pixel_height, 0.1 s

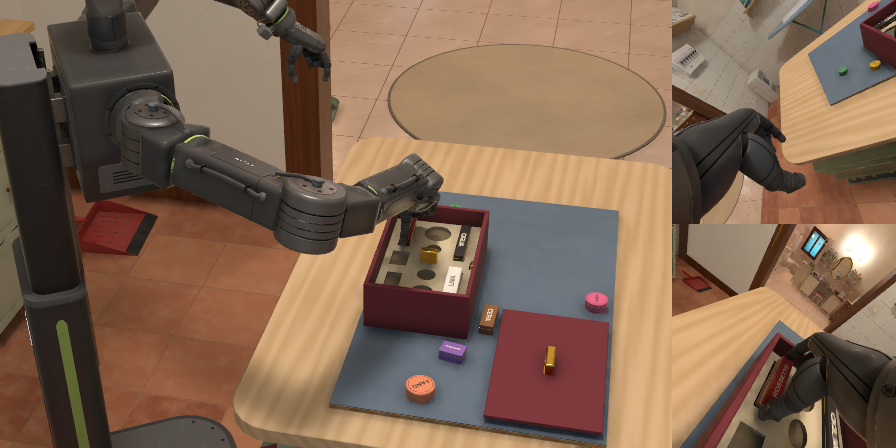R 112 1096 1683, -8 99 12, 24 -9 97, 46, tips 13 0 105, 13 78 107, 5 37 53, -8 36 47, -18 35 43. L -68 969 2039, 0 100 0, -99 0 -12, 32, tips 13 -8 104, 12 -70 106, 5 -37 62, -9 -34 55, -18 -33 50. Base. Camera 1180, -1 54 84, 100 2 0

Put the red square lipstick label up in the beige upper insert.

R406226081494500491485t500509501i501491501m500500500r500500500l500500500 L309076212500500500499t500501500i500500500m500500500r500500499l500500500 B500500500
